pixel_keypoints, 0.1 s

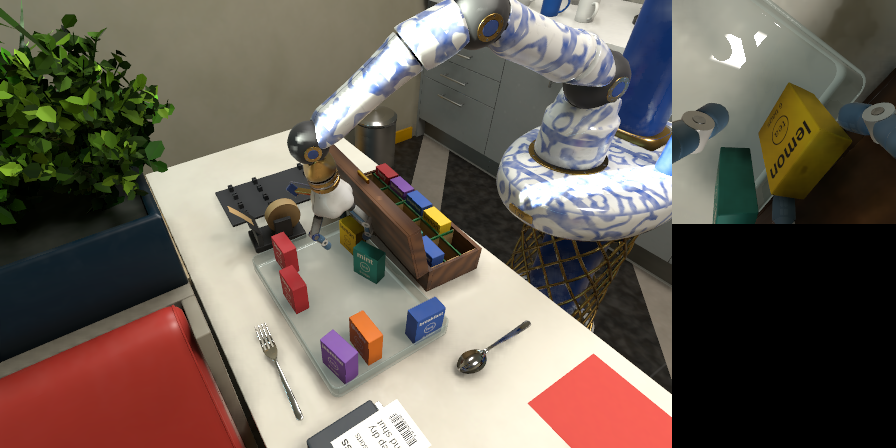R 19 14 904, 26 62 74, 78 -59 21, 82, tips 0 -50 146, 43 24 147, -42 24 147. Base. Camera 674, -4 -75 -66

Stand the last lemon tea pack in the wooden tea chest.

R493453500492527501524489499t500499499i493496500m507496500 B500500500
